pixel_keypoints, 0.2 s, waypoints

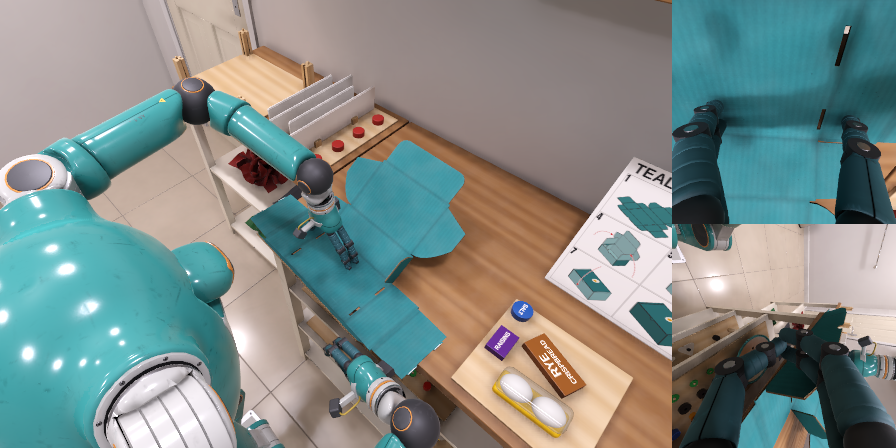R -2 251 786, -50 -20 84, -34 -85 -40, 0, tips 0 -6 145, 12 3 146, -12 3 146. L -13 46 970, 12 59 80, -65 -56 51, 126, tips 0 75 146, 12 -74 147, -12 -74 146. Base. Camera 1646, -4 -65 -76

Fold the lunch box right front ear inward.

R556717506520677505516665505t500501500i500498499m500499499 L486484505476505502512555508t500498501i500508503m500502501 B500500500
